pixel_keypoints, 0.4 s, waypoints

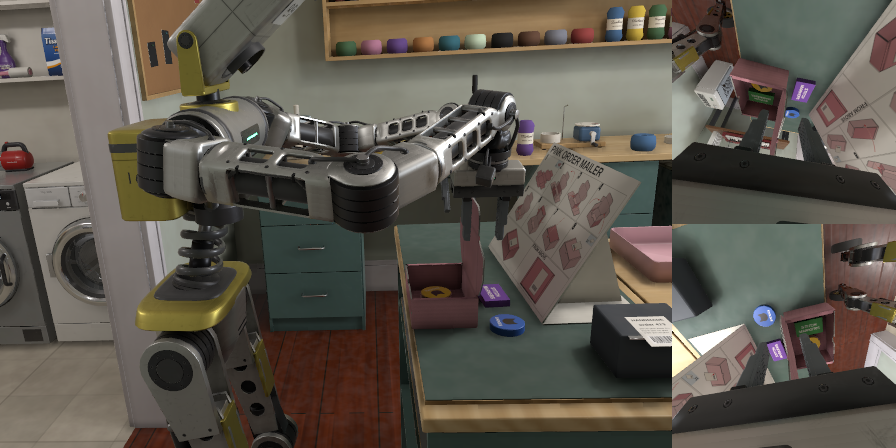R 250 14 958, 5 90 42, -100 2 7, 44. L 267 -39 1212, 0 95 -31, 100 -2 -7, 43. Base. Camera 1375, -5 -95 -30

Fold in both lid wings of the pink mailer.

R648419505663517504625518505 L618404497636479497607480497 B500500500
